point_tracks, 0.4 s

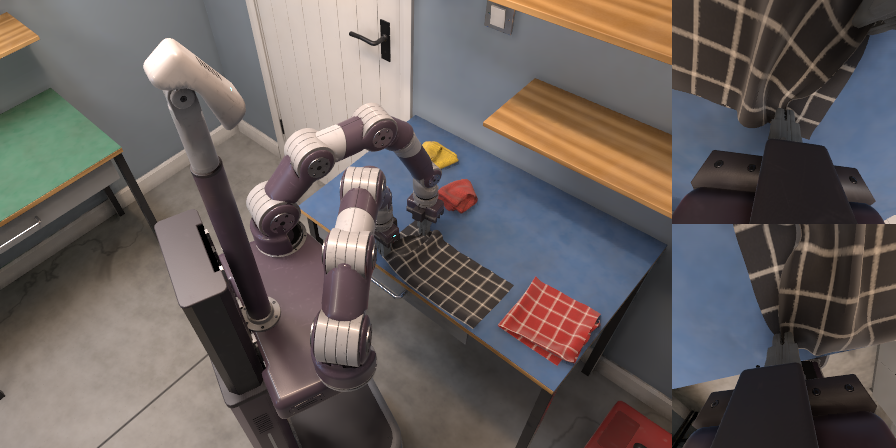R 139 75 1620, 14 62 77, 65 53 -55, 4. L 261 16 1654, 9 68 73, -80 -39 46, 2. Base. Camera 2066, -9 -64 -76
0: (380.1, 222.9, 1.527)
1: (380.4, 246.6, 1.626)
2: (386.1, 251.2, 1.613)
10: (424.4, 199.6, 1.567)
11: (420.1, 226.9, 1.659)
12: (426.6, 229.8, 1.649)
base: (0.000, 0.000, 0.000)

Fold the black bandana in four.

0: (380.8, 224.5, 1.529)
1: (381.1, 248.4, 1.627)
2: (387.4, 253.3, 1.612)
10: (425.2, 200.8, 1.568)
11: (420.9, 228.2, 1.661)
12: (427.8, 231.2, 1.650)
